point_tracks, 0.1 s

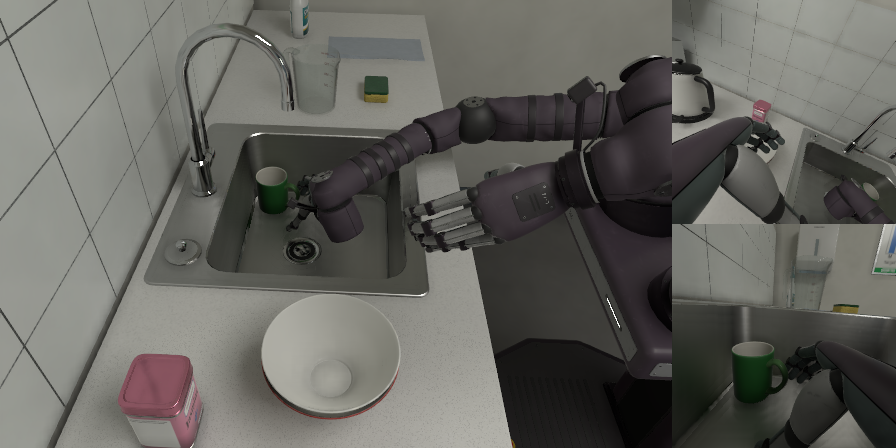R -98 -38 1265, -53 31 79, 19 -86 47, 91, tips 15 -11 139, 21 95 141, 4 96 141, -13 96 136, -27 99 120. L 156 -38 688, -36 0 93, 85 -42 33, 114, tips 15 24 137, 21 -109 141, 4 -109 141, -13 -110 136, -28 -111 118. Camera 870, 1 -74 -67
0: (319.6, 189.6, 1.170)
1: (289.2, 227.3, 1.239)
2: (299.6, 188.4, 1.291)
3: (0.015, -0.011, 0.139)
4: (0.021, 0.095, 0.141)
5: (0.004, 0.096, 0.141)
6: (-0.013, 0.096, 0.136)
7: (-0.027, 0.099, 0.120)
10: (514.5, 188.7, 0.576)
11: (490.6, 174.9, 0.710)
12: (412.2, 215.4, 0.666)
13: (0.015, 0.024, 0.137)
14: (0.021, -0.109, 0.141)
15: (0.004, -0.109, 0.141)
16: (-0.013, -0.110, 0.136)
17: (-0.028, -0.111, 0.118)

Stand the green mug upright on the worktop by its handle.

0: (320.1, 188.0, 1.175)
1: (289.7, 225.7, 1.243)
2: (300.1, 187.0, 1.295)
4: (0.022, 0.095, 0.141)
5: (0.004, 0.095, 0.141)
10: (514.6, 188.7, 0.576)
11: (490.6, 174.9, 0.710)
12: (412.2, 215.4, 0.666)
